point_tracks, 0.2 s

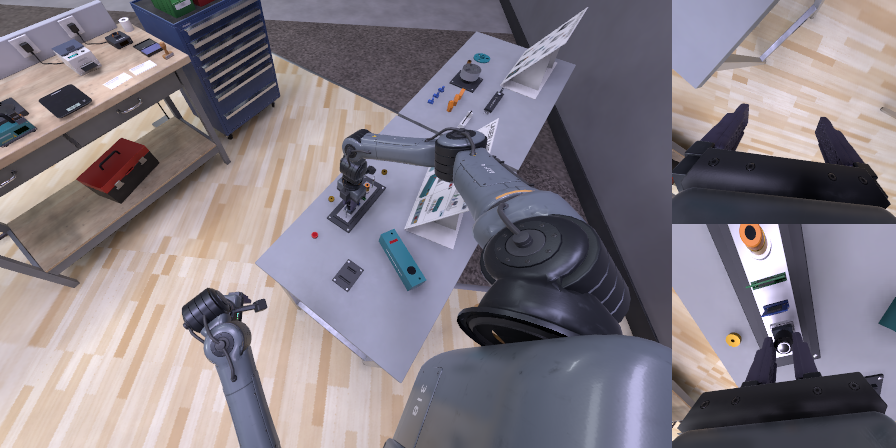R 54 -78 984, 0 47 88, 75 59 -31, 25. L -256 266 708, 3 44 90, 5 90 -44, 94. Base. Camera 897, 0 -47 -88
0: (350.8, 183.3, 0.878)
1: (344.5, 199.2, 0.991)
2: (353.6, 205.8, 0.976)
10: (223.8, 314.4, 0.601)
11: (239.7, 342.6, 0.683)
12: (244.3, 298.6, 0.734)
base: (0.000, 0.000, 0.000)

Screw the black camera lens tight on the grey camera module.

0: (350.9, 183.4, 0.878)
1: (347.4, 198.8, 0.992)
2: (350.7, 206.2, 0.976)
10: (223.8, 314.4, 0.601)
11: (239.7, 342.6, 0.683)
12: (244.3, 298.5, 0.734)
